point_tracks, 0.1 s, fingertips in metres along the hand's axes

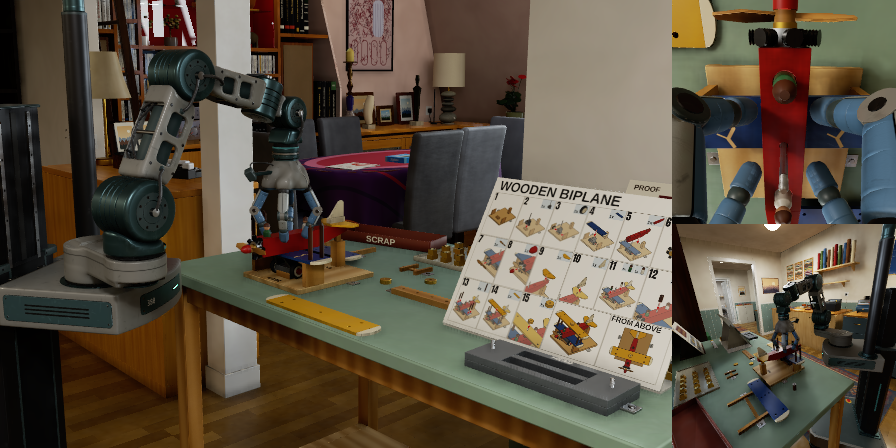R -111 15 1717, 0 98 19, 4 -19 98, 66, tips 0 -42 157, 42 0 157, 0 42 157, -43 0 158. Base. Camera 470, 0 -98 -20
0: (284.8, 176.1, 1.693)
1: (283.1, 233.8, 1.674)
2: (287.2, 226.0, 1.759)
3 thumb: (0.000, -0.042, 0.157)
4 index: (0.042, 0.000, 0.157)
5 middle: (0.000, 0.042, 0.157)
6 ring: (-0.043, 0.000, 0.158)
base: (0.000, 0.000, 0.000)

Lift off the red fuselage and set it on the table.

0: (284.7, 181.6, 1.696)
1: (283.2, 239.3, 1.677)
2: (287.3, 231.2, 1.761)
base: (0.000, 0.000, -0.001)
